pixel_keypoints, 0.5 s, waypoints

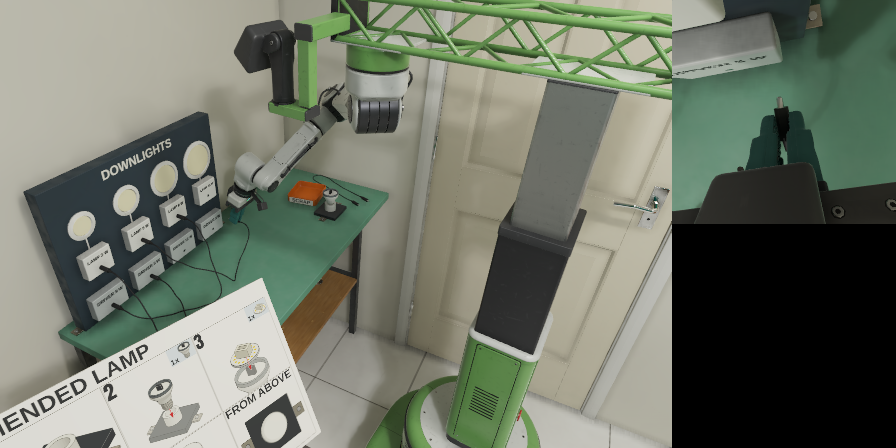R -337 -20 1607, -34 68 65, 45 -48 75, 11. Base. Camera 961, 2 -83 -55

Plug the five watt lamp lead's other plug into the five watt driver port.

R404454502395494504398491499 B500500500
